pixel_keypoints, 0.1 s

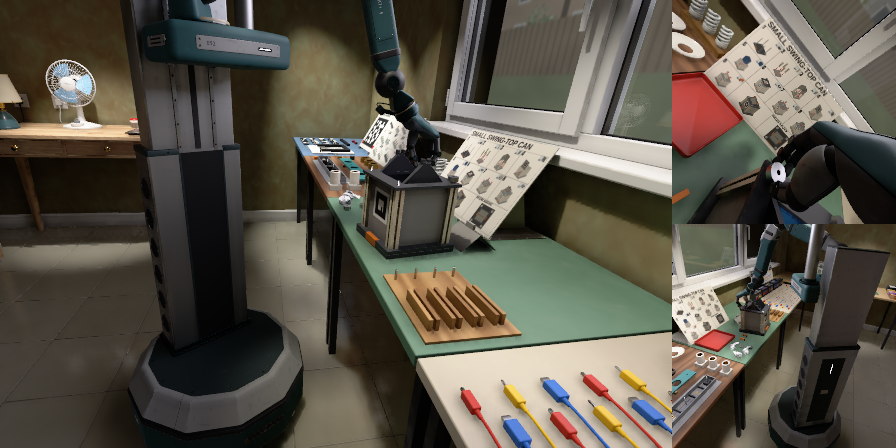R 240 -168 992, -2 96 26, 97 -4 22, 15, tips 12 30 123, 25 62 125, 6 59 122. Base. Camera 1095, 5 -93 -36

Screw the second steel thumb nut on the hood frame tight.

R592344478581409503588410495t507517494i497489496m500496498 B500500500
